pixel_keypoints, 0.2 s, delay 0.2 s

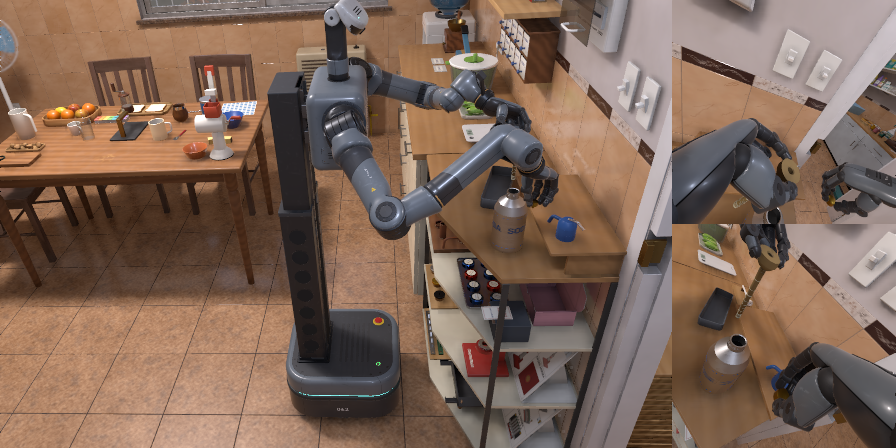R 527 -64 1446, 6 82 56, 80 -38 47, 13, tips 17 34 122, 25 62 124, 6 64 124, -14 59 121. L 514 -254 1536, 8 90 -42, -99 3 -13, 14, tips 15 -25 123, 25 -67 125, 6 -45 63, -14 -43 56. Base. Camera 1036, -6 -83 -56

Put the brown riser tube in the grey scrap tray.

R701403500692465502697460498t504524491i499483493m500490495r500500500 L668330533668389566674388563t510463485i497535483m500500500r500500500 B500500500
